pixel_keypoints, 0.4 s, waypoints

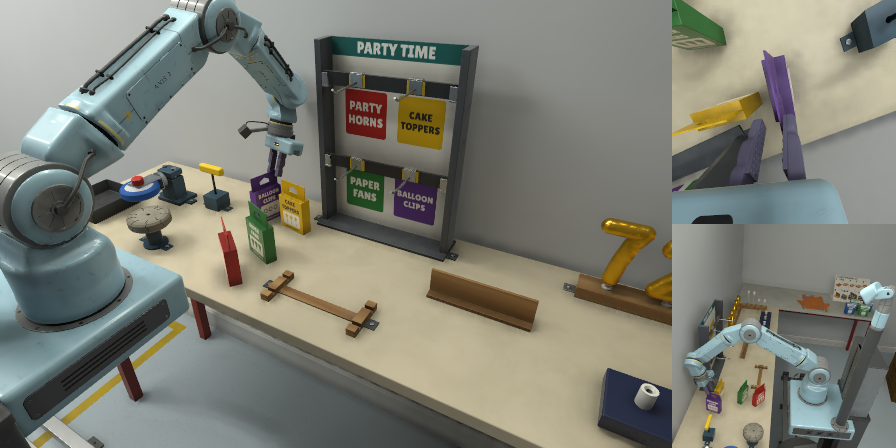R -163 -142 1142, -22 93 28, -70 -35 62, 21. Camera 598, -3 -86 -52

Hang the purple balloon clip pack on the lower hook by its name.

R446355505442428505432420505
